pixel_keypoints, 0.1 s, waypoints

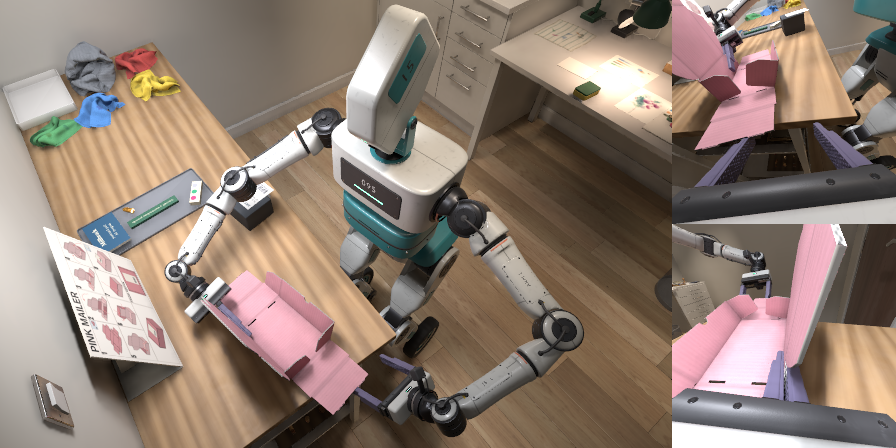R -249 306 1173, 74 67 -4, -65 71 -27, 3. L 89 393 1109, -58 -6 81, 72 -50 48, 106. Base. Camera 1157, -3 -59 -81

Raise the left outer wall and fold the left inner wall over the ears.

R381620498414662504410668506 L560725491544705496508719478 B500500500
